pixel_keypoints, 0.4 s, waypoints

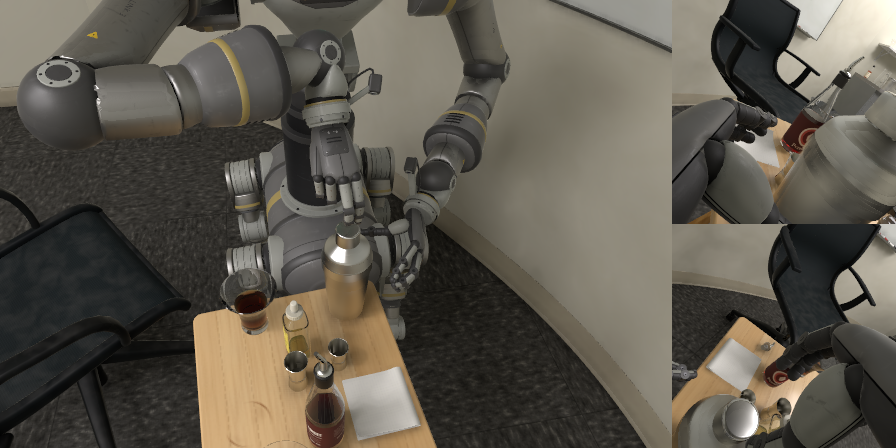R 16 -32 734, 5 70 71, 19 69 -70, 56, tips 13 5 105, 20 74 105, 5 74 105, -9 34 55, -18 33 50. L 68 55 857, -88 47 -9, -41 -63 66, 81, tips 12 22 97, 18 -100 99, 3 -100 99, -11 -100 96, -23 -96 80. Camera 1431, 0 -70 -72

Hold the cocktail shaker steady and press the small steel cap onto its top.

R507363500505439502516494498t500500500i500500500m500500500l500500500 L620476497546497497575556497t501502498i500497496m500497498r500497497l499496497
